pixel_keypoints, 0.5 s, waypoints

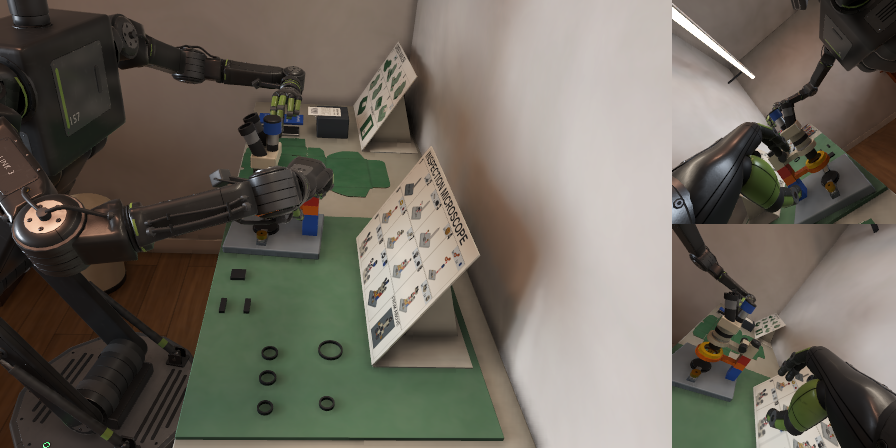R -57 -44 1003, 9 48 87, 29 -85 44, 49, tips 15 15 124, 24 79 126, 7 78 125, -10 40 66, -22 39 60. L -153 -252 1431, -8 97 -22, -1 22 98, 51, tips 15 -14 124, 24 -79 126, 6 -80 125, -10 -41 66, -21 -39 59. Base. Camera 778, 6 -84 -54

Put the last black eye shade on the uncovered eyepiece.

done
